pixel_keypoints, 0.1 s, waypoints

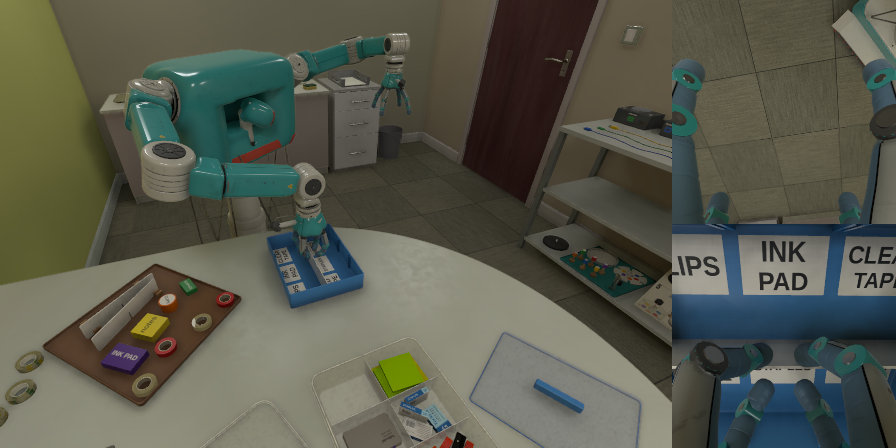R -67 73 928, 0 81 58, 38 -54 75, 26, tips 0 -20 123, 19 0 123, 0 20 123, -19 0 123. L 205 -433 1291, 0 83 56, -57 46 -68, 126, tips 0 73 123, 73 0 123, 0 -73 123, -73 0 123. Base. Camera 645, 0 -83 -56

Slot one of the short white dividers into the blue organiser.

R460467464459533468467520463t500500500i500500499m500499500r500500500 L557275500544333500562320500 B500500500
